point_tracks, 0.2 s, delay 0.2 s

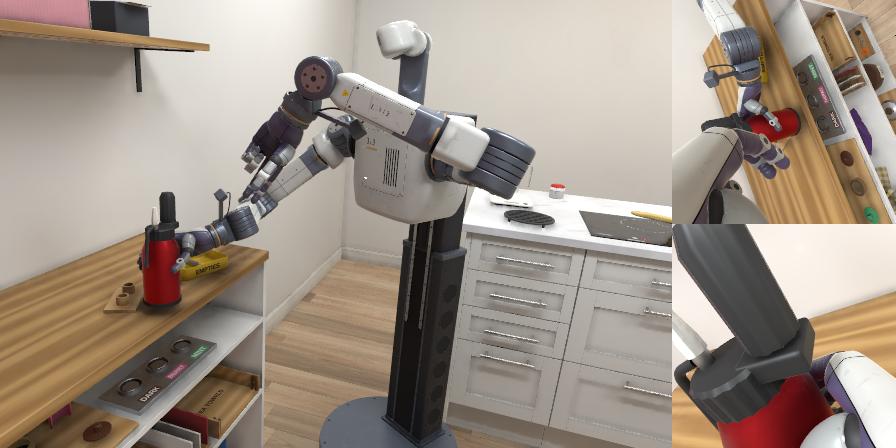R -395 91 1110, -31 61 -73, -95 -14 29, 70, tips 15 5 124, 20 89 125, 4 91 125, -13 92 122, -28 89 109. L -143 -61 876, -53 82 -24, 25 -12 -96, 80, tips 15 1 124, 24 -94 126, 6 -94 125, -10 -40 66, -22 -39 60. Base. Camera 546, 6 -95 -29
0: (186.5, 230.3, 1.198)
1: (175.3, 267.1, 1.098)
2: (141.3, 260.4, 1.123)
3: (0.015, 0.005, 0.124)
4: (0.020, 0.089, 0.125)
5: (0.004, 0.091, 0.125)
6: (-0.013, 0.092, 0.122)
7: (-0.028, 0.089, 0.109)
10: (291.1, 135.8, 0.905)
11: (256.4, 182.9, 0.828)
12: (251.2, 193.6, 0.924)
13: (0.015, 0.001, 0.124)
14: (0.024, -0.094, 0.126)
15: (0.006, -0.094, 0.125)
16: (-0.010, -0.040, 0.066)
17: (-0.022, -0.039, 0.060)
base: (0.000, 0.000, 0.000)

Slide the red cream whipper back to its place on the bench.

0: (186.4, 226.8, 1.217)
1: (170.6, 262.4, 1.119)
2: (143.6, 256.5, 1.143)
3: (0.019, 0.048, 0.116)
4: (0.021, 0.067, 0.124)
5: (0.004, 0.078, 0.123)
6: (-0.012, 0.085, 0.122)
7: (-0.029, 0.089, 0.109)
10: (291.6, 135.6, 0.906)
11: (257.0, 182.6, 0.829)
12: (251.7, 193.3, 0.925)
14: (0.024, -0.095, 0.126)
17: (-0.021, -0.039, 0.060)
base: (0.000, 0.000, 0.032)
